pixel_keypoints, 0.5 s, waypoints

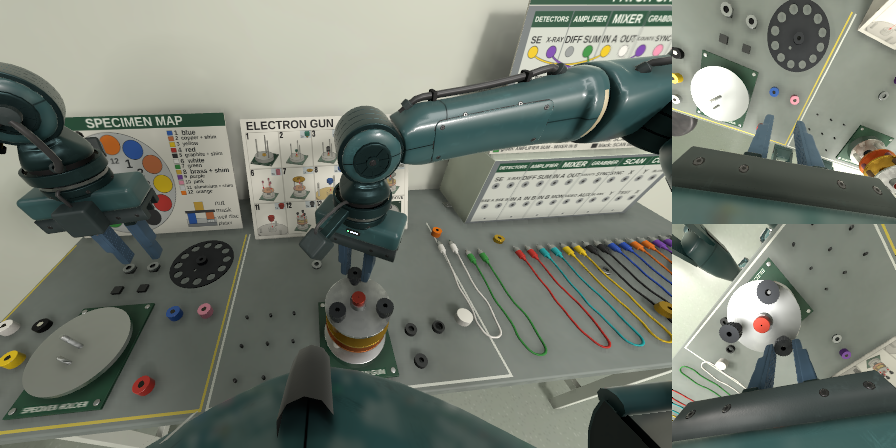R 32 73 381, 1 73 68, -91 -28 32, 24. L -299 43 361, 0 74 67, 97 -16 18, 29. Base. Camera 465, 0 -74 -68

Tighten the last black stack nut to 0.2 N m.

R522482495518575495516560497 L247441499321536499285545499 B500500500
